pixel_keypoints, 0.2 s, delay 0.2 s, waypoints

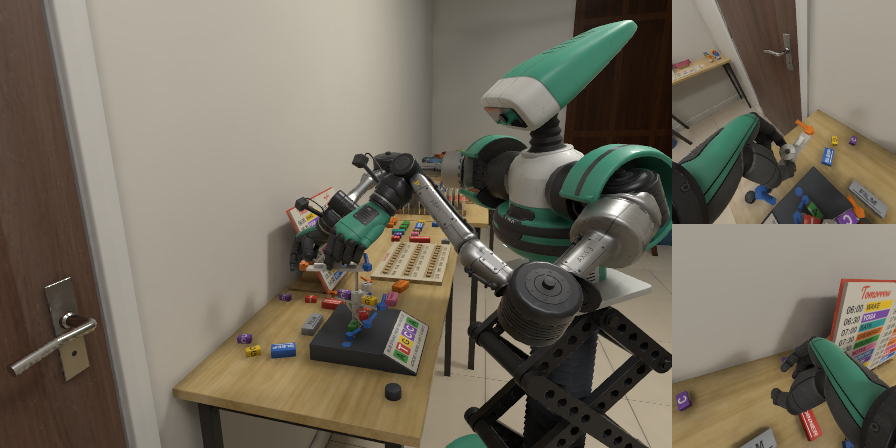R -104 117 1128, -32 95 5, -47 -20 86, 16, tips 15 25 124, 15 69 125, 7 43 74, -10 40 66, -21 39 59. L 1 74 851, -30 81 51, 65 -22 73, 10, tips 15 -29 124, 15 -64 125, 7 -44 64, -10 -41 57, -22 -41 52. Base. Camera 519, -4 -97 -25

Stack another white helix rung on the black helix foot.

R472518514453580527455571537t500500500i500500500m500501500r500500500l499501499 L538441573520511562515516571t501489497i502510497m500499499r500500499l500500499 B500500500
